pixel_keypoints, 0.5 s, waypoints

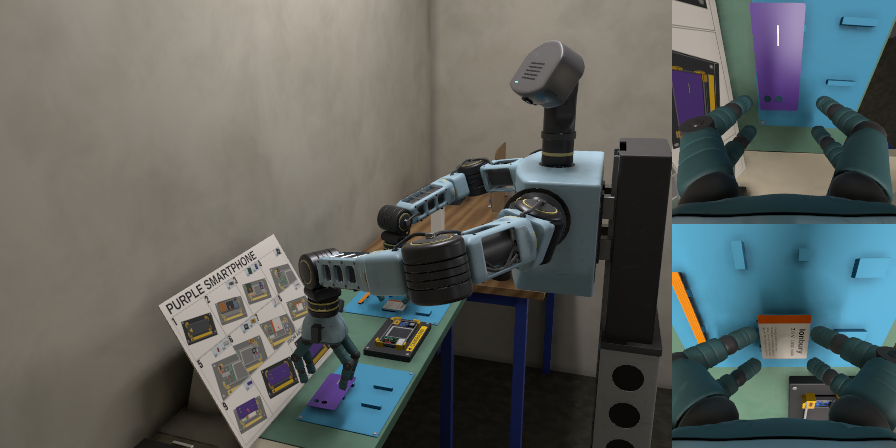R 156 199 1683, 4 96 29, 92 8 -39, 47, tips 19 -32 115, 19 31 115, -19 31 115, -19 -32 115. L -18 291 1245, 4 96 29, 93 7 -35, 63, tips 19 40 131, 19 -40 131, -19 -40 131, -19 40 131. Base. Camera 1512, -4 -96 -29

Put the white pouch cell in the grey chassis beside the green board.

R558559503548620502569625504t500500500i500501500m500501500r500499500 L487639500511728499469718501t500499500i500500500m500500500r500500500 B500500500
